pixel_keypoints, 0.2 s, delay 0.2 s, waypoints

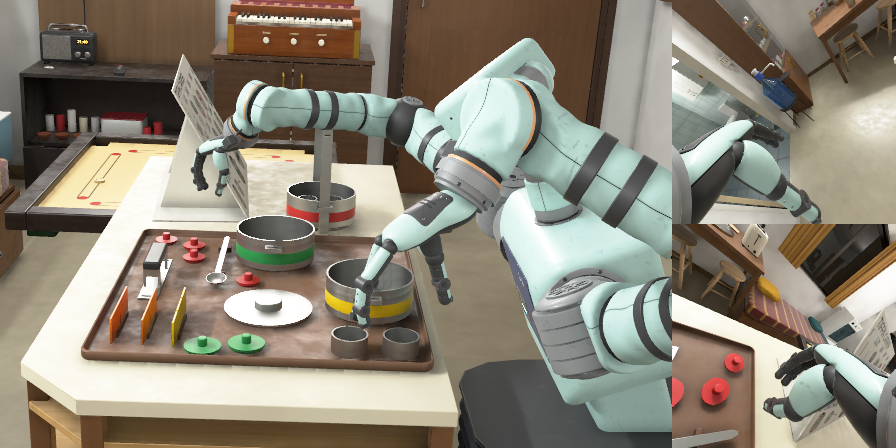R -231 -68 1788, -10 92 37, -80 -30 53, 26, tips 13 20 105, 20 59 105, 6 59 105. L 65 77 929, -5 95 32, 85 -13 50, 81, tips 13 10 103, 18 -89 104, 3 -90 105. Base. Camera 640, 5 -94 -33

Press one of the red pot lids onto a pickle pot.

R366372485372473485353459487t500500500i500500500m500500500 L575440500608605500522631500 B500501500
